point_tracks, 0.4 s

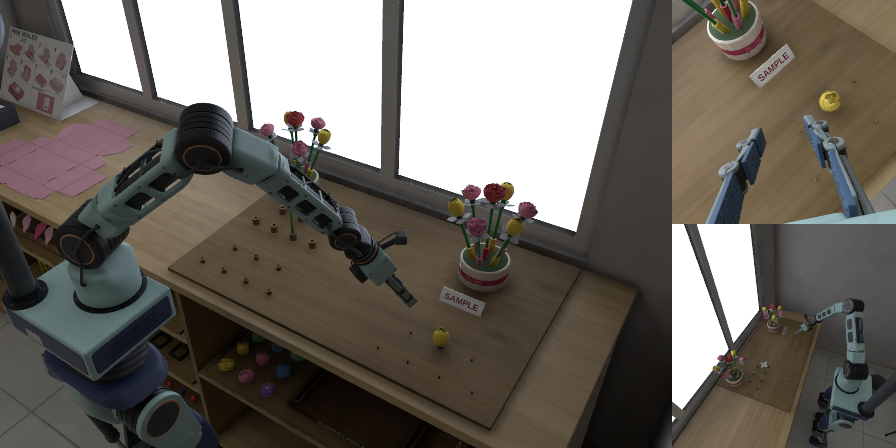R 151 153 1469, 49 51 70, 45 54 -71, 54. Base. Camera 1152, -3 -80 -60
0: (377.4, 265.1, 1.384)
1: (392.4, 279.6, 1.495)
2: (409.2, 299.4, 1.442)
base: (0.000, 0.000, 0.000)

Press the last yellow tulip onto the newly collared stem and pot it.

0: (402.7, 299.9, 1.351)
1: (417.4, 308.6, 1.463)
2: (437.9, 328.3, 1.412)
